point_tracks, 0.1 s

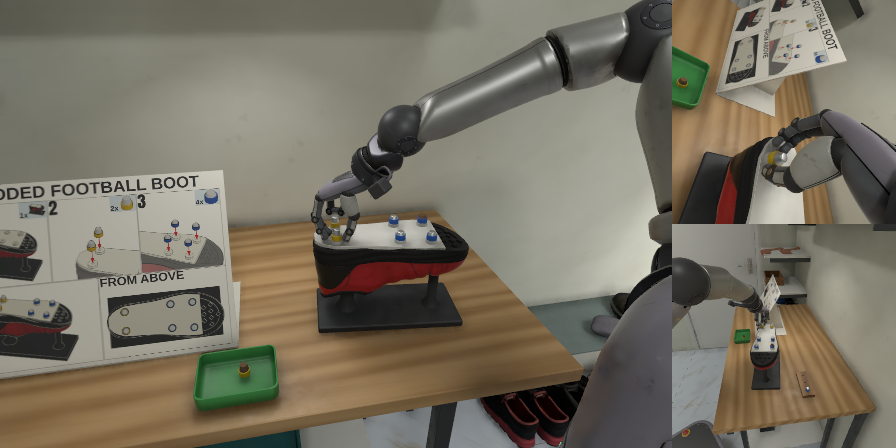R 0 16 671, 1 88 47, -91 -19 37, 21, tips 12 23 104, 20 56 105, 6 57 105, -9 34 55. Base. Camera 510, 0 -89 -47
0: (334.4, 162.6, 0.615)
1: (346.7, 235.1, 0.663)
2: (323.8, 230.3, 0.678)
3: (0.012, 0.023, 0.104)
4: (0.020, 0.056, 0.105)
5: (0.006, 0.057, 0.105)
6: (-0.009, 0.034, 0.055)
base: (0.000, 0.000, 0.000)

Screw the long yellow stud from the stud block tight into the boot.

0: (336.1, 161.6, 0.618)
1: (349.1, 231.0, 0.675)
2: (323.9, 231.8, 0.673)
5: (0.006, 0.056, 0.105)
